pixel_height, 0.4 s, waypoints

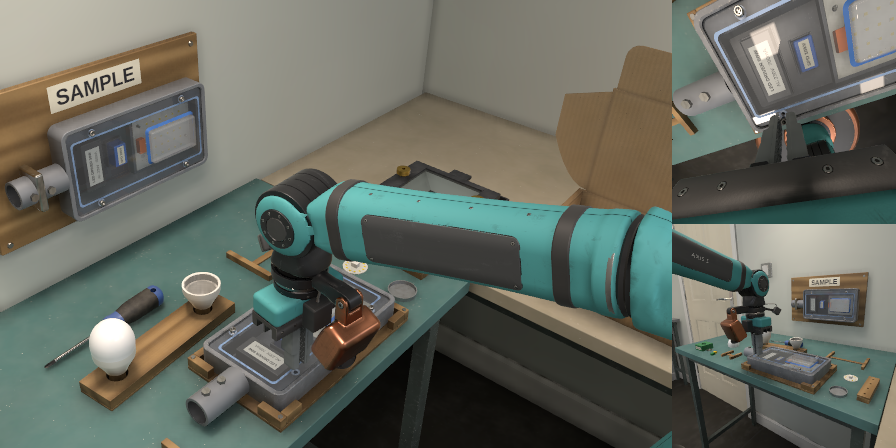R -17 677 707, 0 100 0, 72 0 69, 8. Camera 751, 3 55 83, 100 -5 0

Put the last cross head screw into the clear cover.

R295357070500499500492
